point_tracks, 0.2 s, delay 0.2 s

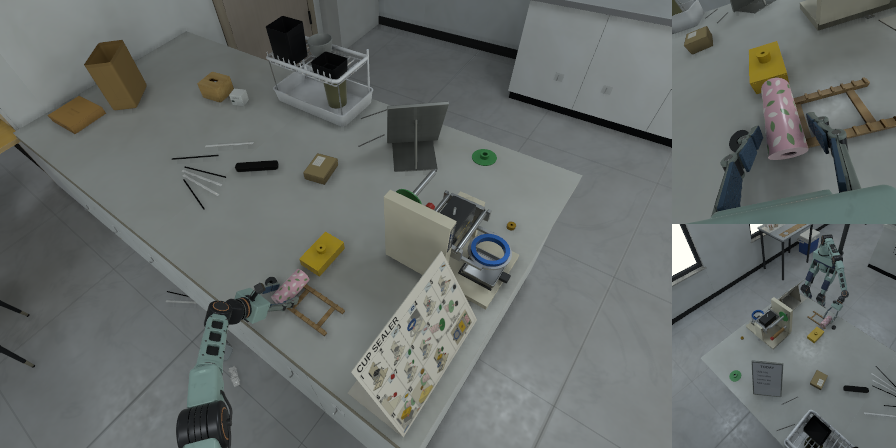R -175 235 1366, 54 -8 84, 77 44 -46, 78. Base. Camera 1243, -11 -61 -78
0: (257.6, 301.7, 1.266)
1: (272.5, 285.7, 1.389)
2: (293.4, 300.9, 1.344)
base: (0.000, 0.000, 0.000)

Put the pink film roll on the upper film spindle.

0: (257.9, 302.0, 1.268)
1: (276.4, 288.5, 1.383)
2: (289.7, 298.1, 1.354)
